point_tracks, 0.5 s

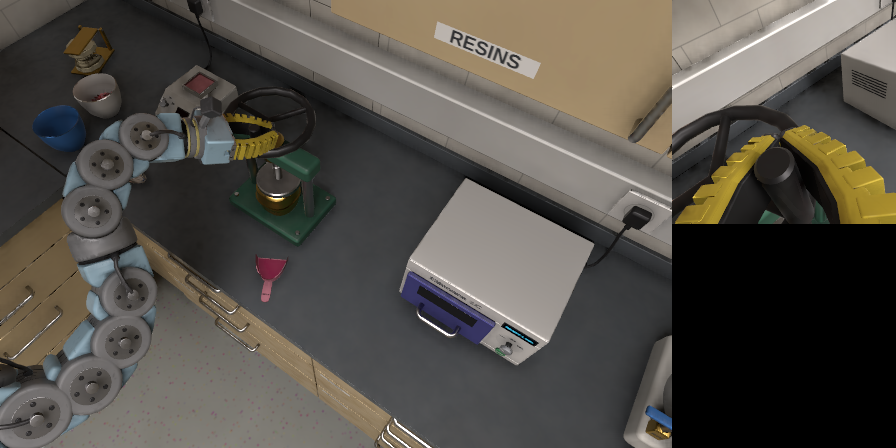R -115 -160 803, 84 -13 53, 42 77 -47, 0. Base. Camera 928, 0 -52 -85
0: (205.5, 136.1, 0.740)
1: (269.5, 130.4, 0.808)
2: (273.4, 137.9, 0.799)
base: (0.000, 0.000, 0.000)

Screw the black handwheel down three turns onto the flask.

0: (189.2, 132.2, 0.744)
1: (254.2, 127.2, 0.812)
2: (258.0, 134.8, 0.803)
